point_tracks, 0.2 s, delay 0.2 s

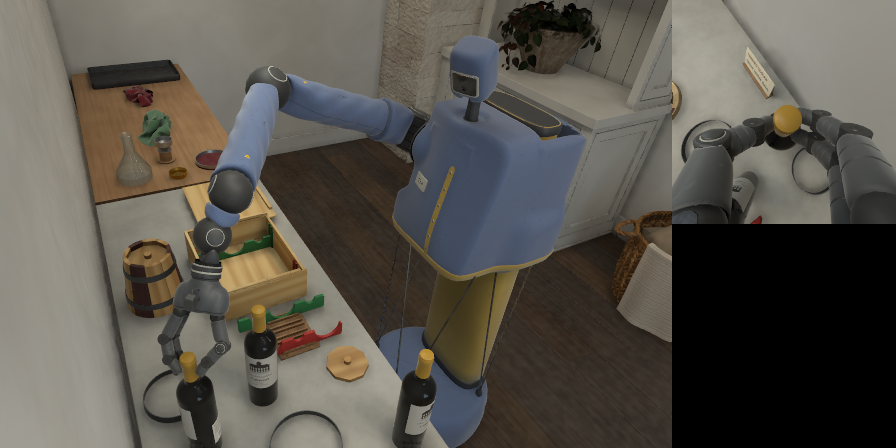R -291 283 990, -17 99 2, -98 -17 10, 21, tips 0 -22 176, 15 21 177, -15 20 177. Base. Camera 1101, 5 -81 -59
0: (200.0, 304.9, 0.988)
1: (200.1, 365.5, 0.988)
2: (180.8, 361.5, 0.992)
3: (0.000, -0.022, 0.176)
4: (0.015, 0.021, 0.177)
5: (-0.015, 0.020, 0.177)
base: (0.000, 0.000, 0.000)

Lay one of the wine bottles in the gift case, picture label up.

0: (200.6, 303.1, 0.983)
1: (195.0, 362.9, 0.984)
2: (184.0, 360.2, 0.988)
3: (0.000, 0.007, 0.162)
4: (0.015, -0.001, 0.169)
5: (-0.015, -0.002, 0.169)
